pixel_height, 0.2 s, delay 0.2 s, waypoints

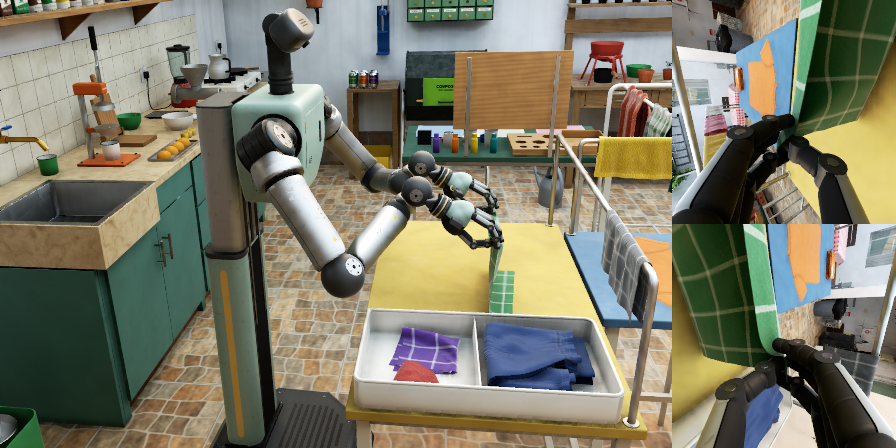R 377 662 1492, 83 53 -16, 52 -85 -9, 0, tips 0 -8 145, 23 -3 144, 0 8 149, -23 -4 145. L 418 663 1728, 83 53 -15, -53 85 10, 0, tips 0 4 145, 23 2 145, 0 -11 150, -23 3 145. Base. Camera 869, -1 37 93, 100 4 0

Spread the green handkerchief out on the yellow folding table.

R484247186500500498500t500508496i500500501m500488495r500501500 L480213184t500491496i500500500m500513495r500500500 B500501500
